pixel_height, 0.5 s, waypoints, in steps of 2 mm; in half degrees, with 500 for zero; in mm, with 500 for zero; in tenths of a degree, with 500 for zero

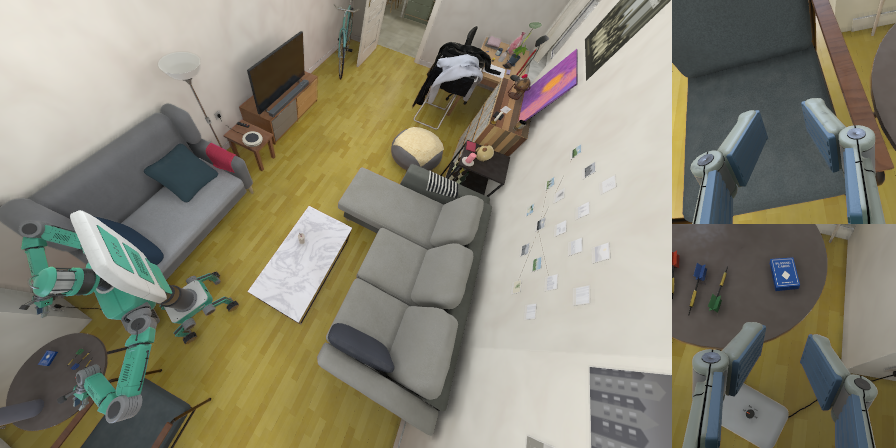R -1687 1626 136, -35 67 -65, -88 0 47, 28. L -1283 1667 -328, -36 59 -72, -89 0 45, 28. Base. Camera 2538, 7 89 46, 100 -8 0

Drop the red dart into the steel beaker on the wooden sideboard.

R041313456500500500500 L080383379503489499500 B500500500
